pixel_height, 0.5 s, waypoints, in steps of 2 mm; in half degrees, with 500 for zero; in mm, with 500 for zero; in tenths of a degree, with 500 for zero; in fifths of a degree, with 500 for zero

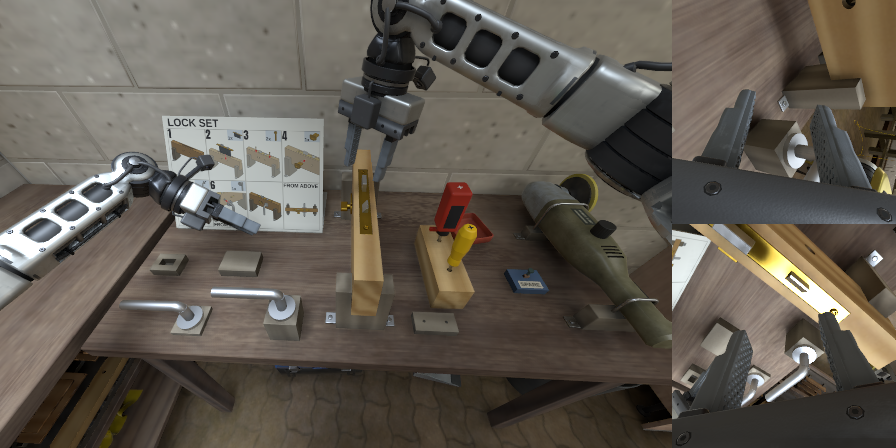R 48 229 380, -14 99 -2, 76 9 -65, 51. L -170 361 362, 83 56 -6, 42 -69 -59, 43. Base. Head 2 44. Camera 1342, 0 69 72, 100 0 0

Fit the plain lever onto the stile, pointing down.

R303159564475535517500 L208237494528524534503 B500500500
